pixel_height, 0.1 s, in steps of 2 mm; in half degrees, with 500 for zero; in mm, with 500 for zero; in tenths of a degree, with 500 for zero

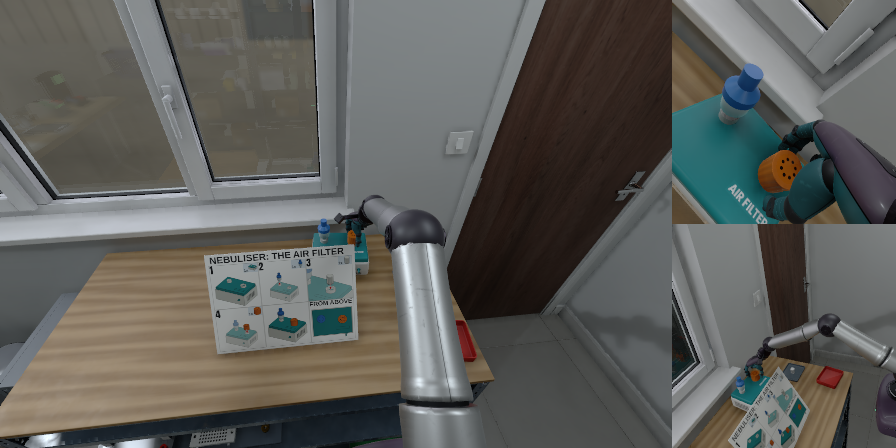R 67 714 780, 0 100 -2, -29 2 96, 58, tips 15 10 124, 24 83 125, 7 83 126, -10 40 63, -21 39 56. Base. Camera 1694, 0 64 77, 100 0 0

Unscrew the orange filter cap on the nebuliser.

R353235491501560499498t500501500i500500500m500500500r500500502l500500501 B500500500
